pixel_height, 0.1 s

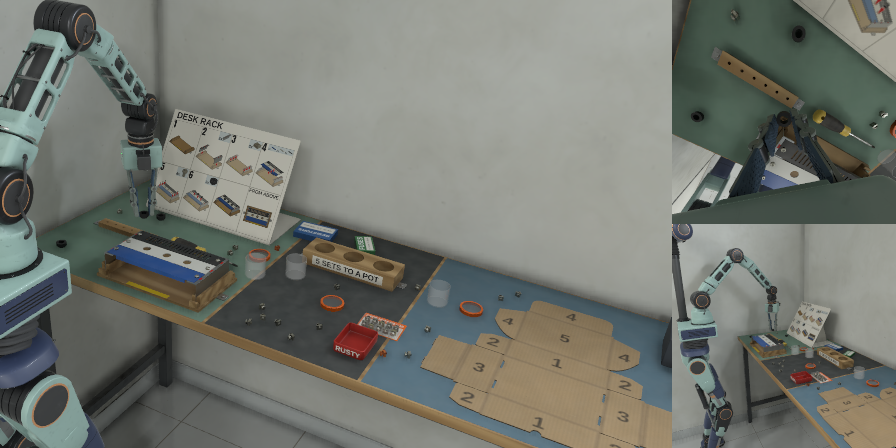R -430 854 1689, 0 100 1, 93 -1 37, 24. Base. Camera 962, 4 45 89, 100 -9 0

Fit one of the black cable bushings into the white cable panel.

R144214108499501500476 B500500500
